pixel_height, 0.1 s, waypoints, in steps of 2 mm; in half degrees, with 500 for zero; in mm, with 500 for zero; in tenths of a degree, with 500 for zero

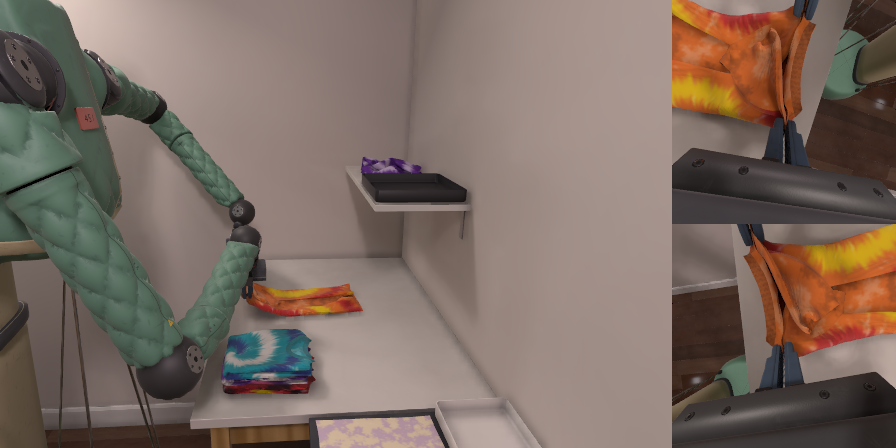R -258 608 1343, -7 93 37, 98 0 20, 4. L -298 607 1500, 6 93 -37, -98 -1 -20, 5. Base. Camera 1472, 1 27 96, 100 -2 0

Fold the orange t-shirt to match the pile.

R261280451501500499502 L257262451500501498502 B500499500
